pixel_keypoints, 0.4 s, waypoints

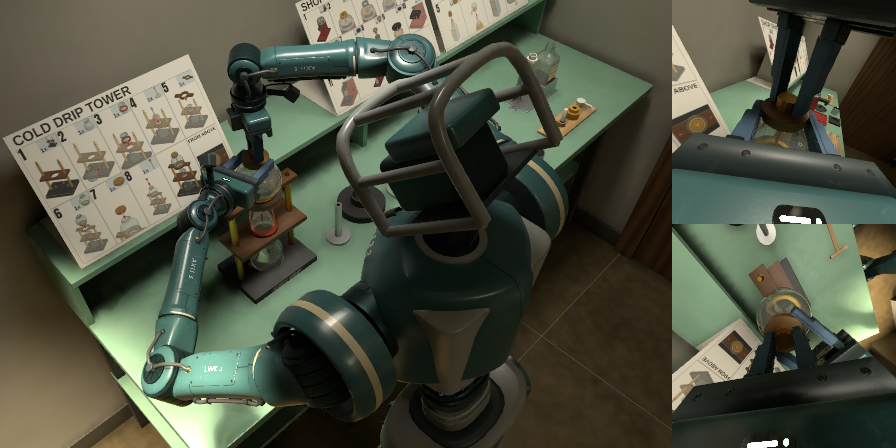R -167 -151 1320, 0 68 74, 41 67 -62, 25. L -169 -133 1338, 44 -60 67, 90 32 -30, 56. Base. Camera 1244, 0 -68 -74

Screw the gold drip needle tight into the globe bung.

R414320500415378504424403497 L387453500434411501405398499
